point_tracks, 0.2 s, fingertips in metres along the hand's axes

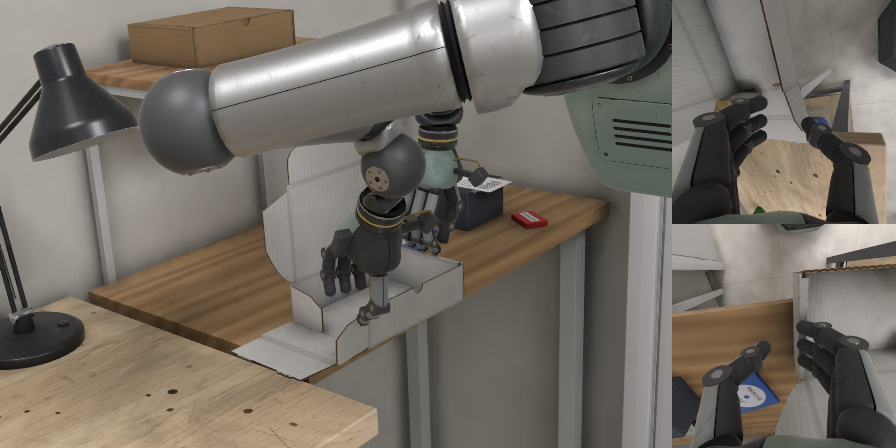R 152 20 1592, -1 95 32, -68 23 -69, 30, tips 0 -25 145, 23 23 147, 0 23 147, -23 23 147. L 26 99 1354, -18 72 67, 41 68 -61, 40, tips 0 30 145, 23 -27 146, 0 -27 146, -23 -28 146. Base. Camera 616, -6 -95 -32
0: (435.8, 161.6, 1.554)
1: (442.4, 232.2, 1.609)
2: (422.6, 239.7, 1.575)
3 thumb: (0.000, -0.025, 0.145)
4 index: (0.023, 0.023, 0.147)
5 middle: (0.000, 0.023, 0.147)
6 ring: (-0.023, 0.023, 0.147)
10: (372.7, 232.9, 1.273)
11: (363.8, 313.6, 1.335)
12: (345.1, 281.3, 1.372)
13 thumb: (0.000, 0.030, 0.145)
14 index: (0.023, -0.027, 0.146)
15 middle: (0.000, -0.027, 0.146)
16 ring: (-0.023, -0.028, 0.146)
base: (0.000, 0.000, 0.000)

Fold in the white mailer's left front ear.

0: (435.8, 168.8, 1.555)
1: (442.4, 239.1, 1.610)
2: (422.6, 246.7, 1.576)
3 thumb: (0.000, -0.024, 0.145)
10: (374.9, 234.0, 1.269)
11: (365.8, 314.5, 1.332)
12: (347.2, 281.6, 1.368)
13 thumb: (0.000, 0.029, 0.145)
14 index: (0.023, -0.028, 0.146)
15 middle: (0.000, -0.028, 0.146)
